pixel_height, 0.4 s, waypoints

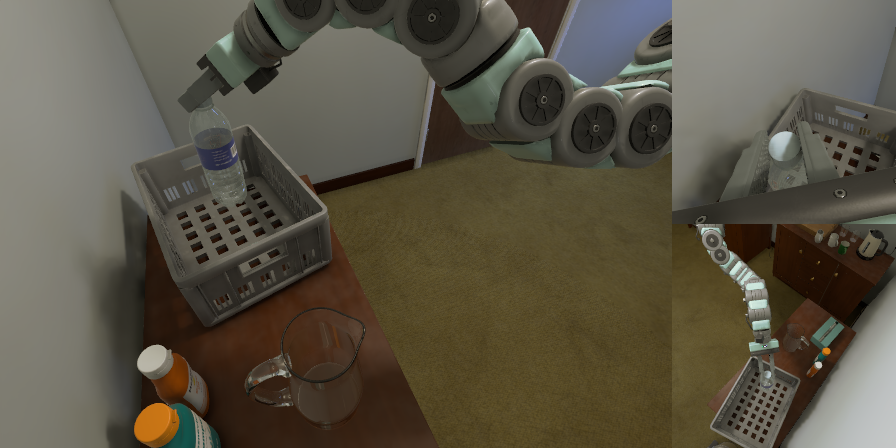R -217 234 491, -78 57 27, 33 0 95, 29. Camera 635, -3 73 68, 100 4 0

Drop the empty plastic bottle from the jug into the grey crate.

R216155284500501501472
